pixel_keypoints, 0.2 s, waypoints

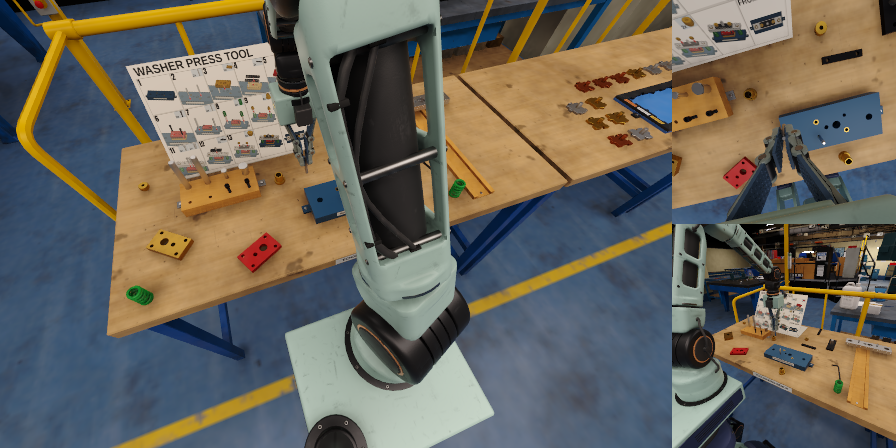R -78 -167 672, 0 53 85, 94 -29 18, 6. Base. Camera 626, 0 -53 -85

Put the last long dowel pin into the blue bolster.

R486333509485397508492395506 B500500500
